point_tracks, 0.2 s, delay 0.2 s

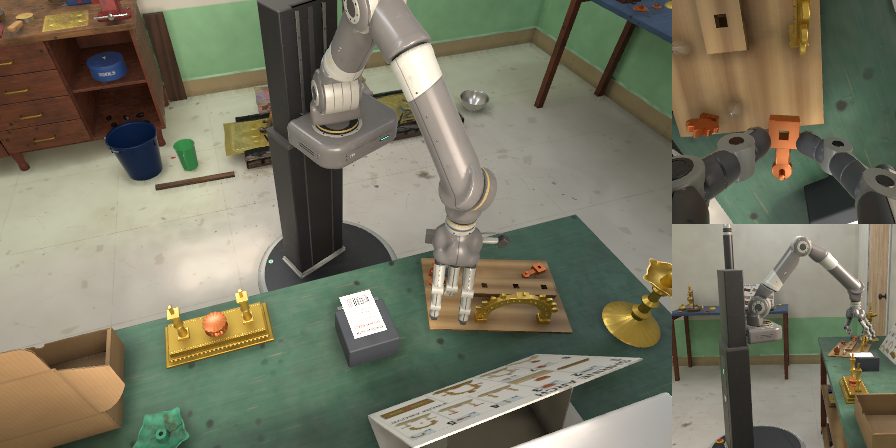R 261 126 1021, 7 70 71, -19 71 -68, 20, tips 0 -23 176, 30 98 175, 0 20 177, -30 94 176. Base. Camera 960, -1 -69 -72
0: (455.3, 243.0, 0.935)
1: (448.8, 270.9, 1.035)
2: (448.5, 284.9, 1.007)
3: (0.000, -0.023, 0.176)
4: (0.030, 0.098, 0.175)
5: (0.000, 0.020, 0.177)
6: (-0.030, 0.094, 0.176)
base: (0.000, 0.000, 0.000)

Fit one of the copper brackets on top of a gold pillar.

0: (411.5, 239.9, 0.902)
1: (408.0, 271.0, 0.998)
2: (408.0, 280.2, 0.980)
3: (0.000, -0.012, 0.172)
4: (0.030, 0.094, 0.176)
5: (0.000, 0.004, 0.171)
6: (-0.030, 0.095, 0.176)
